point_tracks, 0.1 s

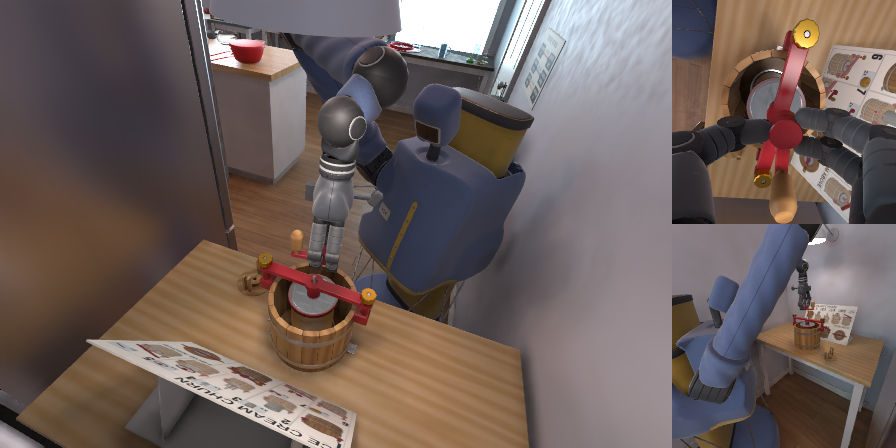R -18 65 624, -11 84 52, -13 51 -85, 20, tips 0 -23 158, 15 20 161, -15 20 160. Base. Camera 738, 8 -76 -65
0: (331.8, 202.5, 0.561)
1: (327.2, 249.6, 0.641)
2: (324.2, 261.8, 0.607)
3: (0.000, -0.023, 0.158)
4: (0.015, 0.020, 0.161)
5: (-0.015, 0.020, 0.160)
base: (0.000, 0.000, 0.000)

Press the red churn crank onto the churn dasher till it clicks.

0: (320.8, 217.8, 0.565)
1: (318.0, 261.5, 0.646)
2: (313.7, 269.6, 0.626)
3: (0.000, 0.000, 0.145)
4: (0.015, 0.000, 0.149)
5: (-0.015, 0.001, 0.149)
